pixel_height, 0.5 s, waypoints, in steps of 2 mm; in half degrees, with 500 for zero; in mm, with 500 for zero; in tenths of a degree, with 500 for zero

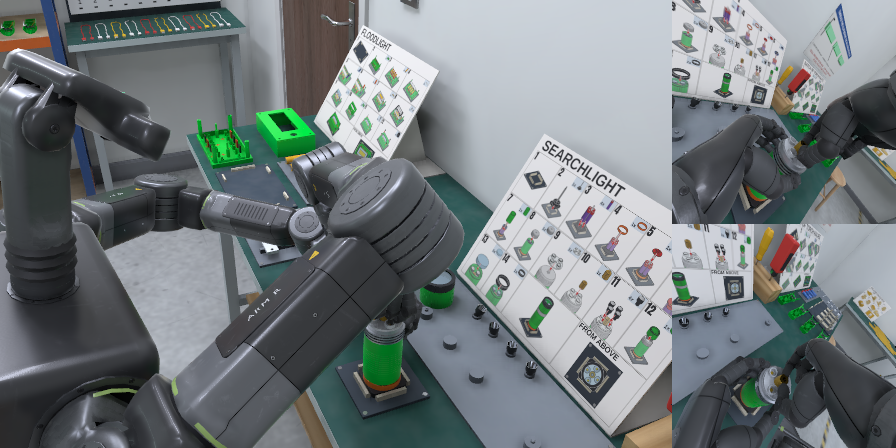R 66 595 710, 1 100 0, 67 -1 -74, 5, tips 15 33 107, 18 59 109, 6 45 63, -10 43 56, -22 42 51. L 66 620 723, 2 25 -97, -100 0 -2, 50, tips 16 -15 124, 23 -82 125, 5 -80 125, -11 -77 122, -27 -76 109. Base. Camera 1533, 0 53 85, 100 0 0

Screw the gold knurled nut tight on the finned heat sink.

R384315468500500500509t501494499i499506499m500500506r500499504l501498505 L382326453501500500485t496451481i497530493m500515496r500507499l500500500 B500500500
